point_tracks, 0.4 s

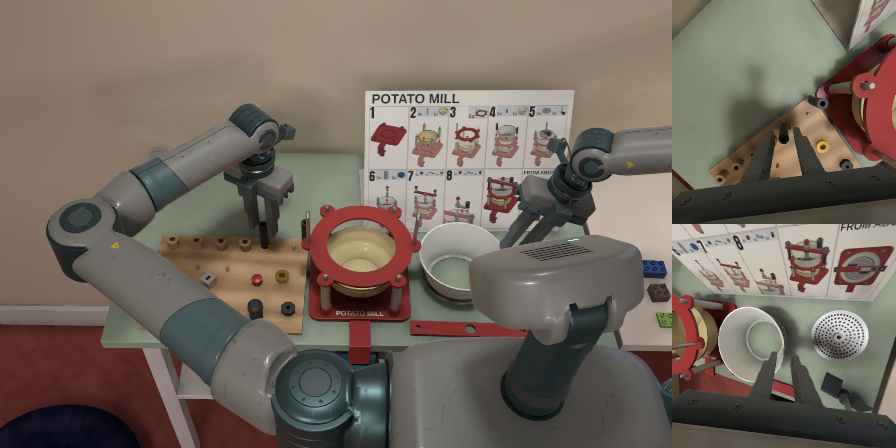R 341 44 1311, -32 61 72, 95 22 24, 26. L -146 3 1382, -1 65 76, 86 40 -32, 34. Base. Camera 1131, 1 -65 -76
0: (547.5, 206.7, 1.224)
1: (502.5, 243.5, 1.305)
2: (523.6, 248.6, 1.316)
10: (258.0, 183.5, 1.291)
11: (273.6, 230.0, 1.373)
12: (251.4, 219.4, 1.391)
base: (0.000, 0.000, 0.000)

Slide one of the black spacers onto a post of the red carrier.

0: (547.5, 206.8, 1.224)
1: (502.4, 243.5, 1.305)
2: (523.6, 248.6, 1.316)
10: (258.2, 186.4, 1.296)
11: (273.8, 232.6, 1.379)
12: (251.7, 221.9, 1.396)
base: (0.000, 0.000, 0.001)
